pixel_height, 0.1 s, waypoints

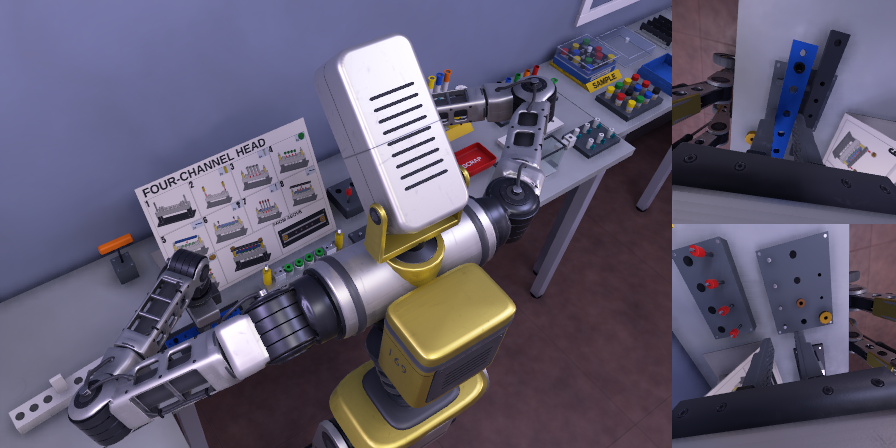R 134 1042 1004, -1 100 0, 56 0 -83, 27. L -240 1132 675, 0 100 0, -56 0 83, 21. Base. Camera 1216, 2 76 65, 100 -3 0

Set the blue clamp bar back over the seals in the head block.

R395175173500500500500 L201310140500500499479 B500500500
